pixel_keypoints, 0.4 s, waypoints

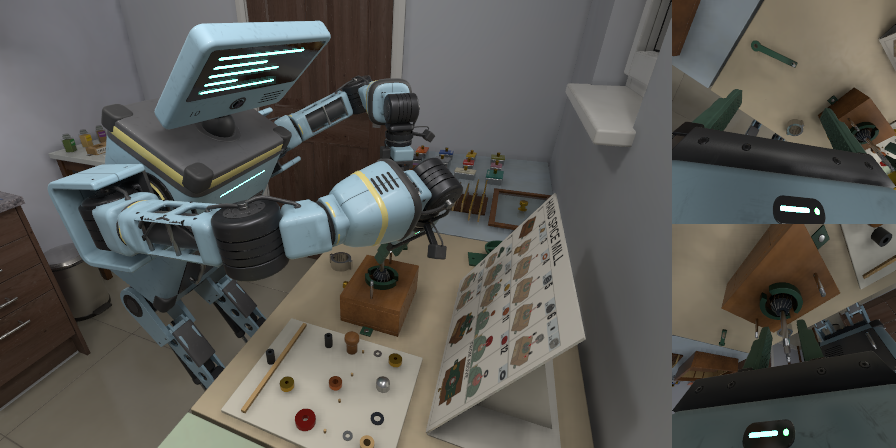R 110 61 778, -26 60 76, -80 30 -51, 36. L 161 -96 998, 2 88 47, 10 47 -88, 110. Base. Camera 577, -3 -88 -48

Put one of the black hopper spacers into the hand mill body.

R562490466546547455532565445 L561380500
